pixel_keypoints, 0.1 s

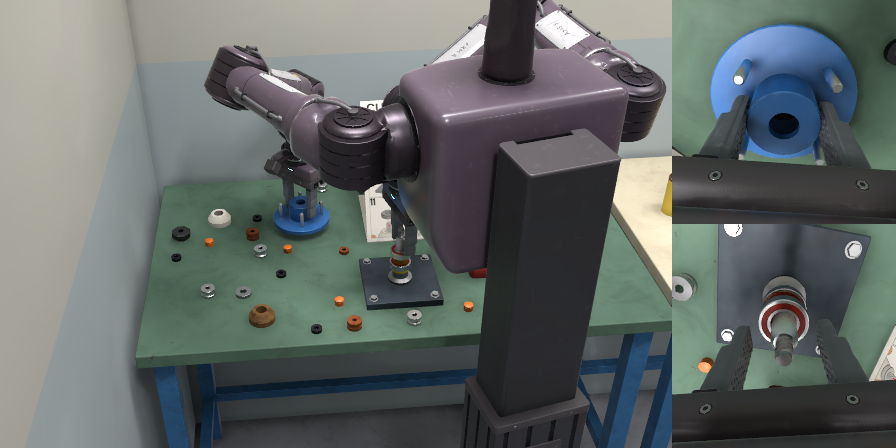R 131 33 1617, 2 83 56, -34 -52 78, 51. L -77 -38 1830, 2 82 57, -76 -35 54, 53. Base. Camera 1047, -2 -83 -56

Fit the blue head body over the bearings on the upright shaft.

R581438501586532501572503501 L471393481462459480483473483 B500500500
